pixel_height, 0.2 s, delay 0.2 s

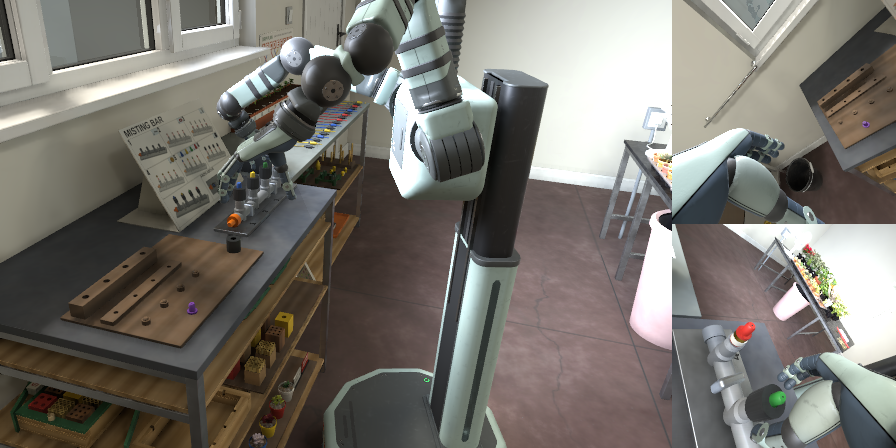R -188 541 1523, 0 100 0, 99 0 16, 53, tips 13 7 105, 19 72 105, 5 72 105, -8 34 55. L -104 318 765, 0 100 0, 100 0 6, 81, tips 13 10 103, 18 -89 104, 3 -89 105, -11 -90 102. Base. Camera 662, 2 43 90, 100 -5 0

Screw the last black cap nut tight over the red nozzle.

R262146184500461500503t500498500i500502500m500500500r500500501 L258192344500500500500 B500500500
